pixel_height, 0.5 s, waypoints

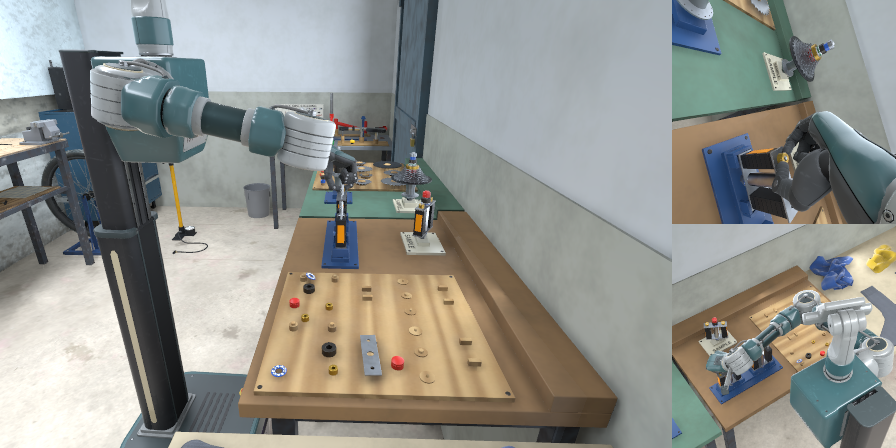R 24 334 1048, 18 94 -28, 84 0 55, 2, tips 17 34 107, 18 59 108, 7 44 74, -10 40 66, -21 39 60. Base. Camera 440, 0 38 92, 100 -1 0

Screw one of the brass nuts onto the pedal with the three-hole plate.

R340191106499632500498t502512493i502489494m500500495r500500495l501501495 B500500500
